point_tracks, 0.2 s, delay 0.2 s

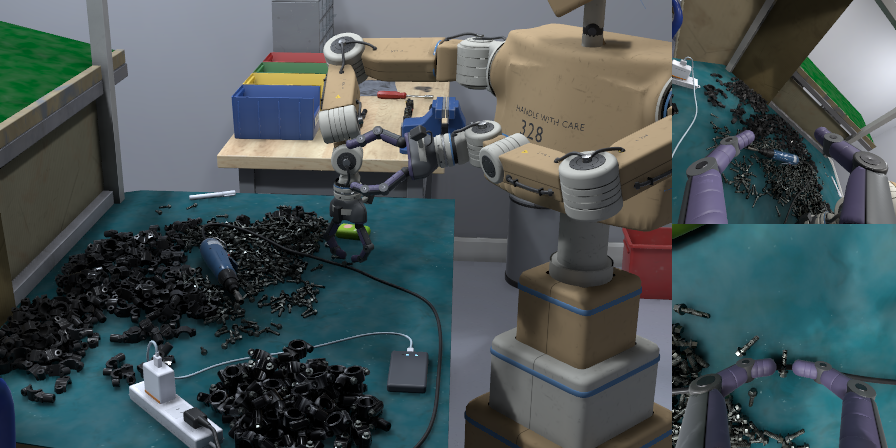R 28 79 2217, 2 93 36, 77 22 -60, 16, tips 0 -16 130, 0 16 131. L 36 -107 1863, -98 15 14, -8 -91 42, 70, tips 0 44 146, 0 -43 146. Camera 877, -1 -93 -36
0: (347.1, 207.6, 2.173)
1: (341.3, 257.7, 2.227)
2: (354.2, 261.7, 2.206)
3: (0.000, -0.016, 0.130)
4: (0.000, 0.016, 0.131)
10: (420.4, 153.6, 1.847)
11: (352.8, 142.6, 1.882)
12: (357.2, 186.0, 1.845)
13: (0.000, 0.044, 0.146)
14: (0.000, -0.043, 0.146)

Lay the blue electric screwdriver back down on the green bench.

0: (347.5, 212.3, 2.177)
1: (341.6, 262.2, 2.231)
2: (354.5, 266.2, 2.209)
10: (420.4, 153.5, 1.847)
11: (352.9, 142.4, 1.882)
12: (357.2, 186.0, 1.845)
